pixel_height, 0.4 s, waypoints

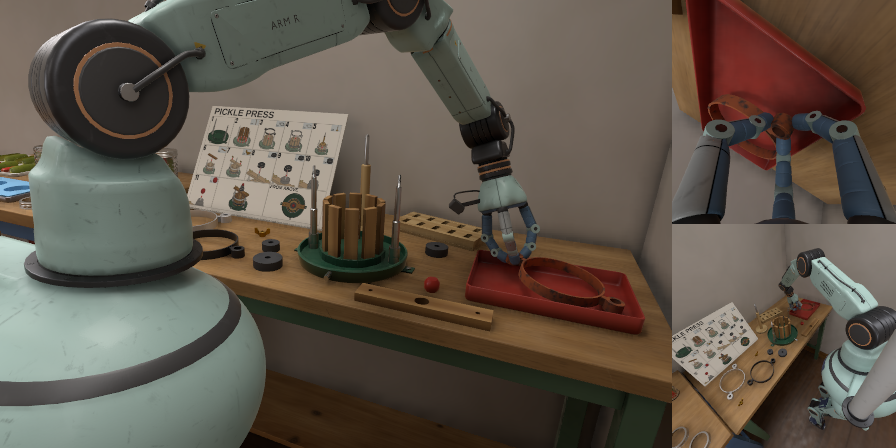R 344 319 771, 25 91 -32, 41 20 89, 21, tips 0 -22 146, 17 9 145, -13 7 145. Base. Camera 366, 1 32 95, 100 -2 0

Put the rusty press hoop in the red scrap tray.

R512262030511500509485t500526485i482486490m521479481 B500500500
